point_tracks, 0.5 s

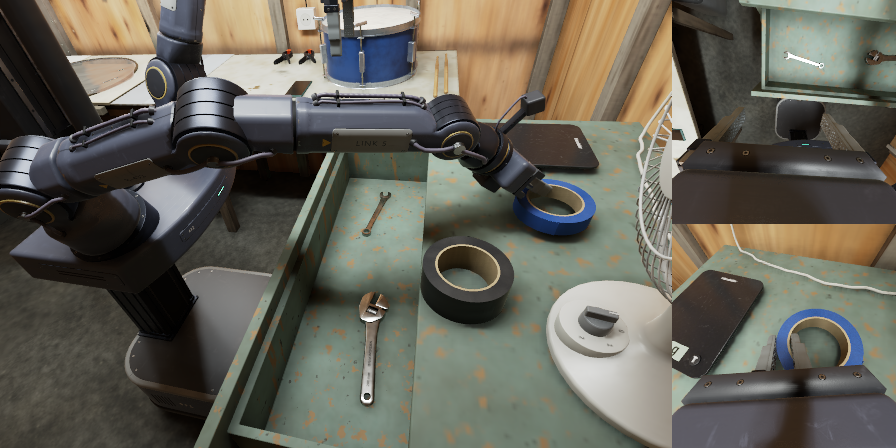R 339 -67 604, 82 29 49, 21 64 -74, 20. L 14 -362 704, 8 74 67, -22 67 -71, 110. Camera 581, -9 -74 -67
0: (493.1, 155.5, 0.545)
1: (528.9, 176.5, 0.619)
2: (543.7, 189.9, 0.590)
10: (337.2, -36.4, 0.624)
11: (334.7, 49.0, 0.658)
12: (348.5, 29.0, 0.751)

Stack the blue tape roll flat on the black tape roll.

0: (455.1, 143.0, 0.472)
1: (503.4, 171.1, 0.541)
2: (511.3, 178.4, 0.526)
10: (336.7, -36.6, 0.624)
11: (334.4, 48.9, 0.658)
12: (348.2, 28.8, 0.750)
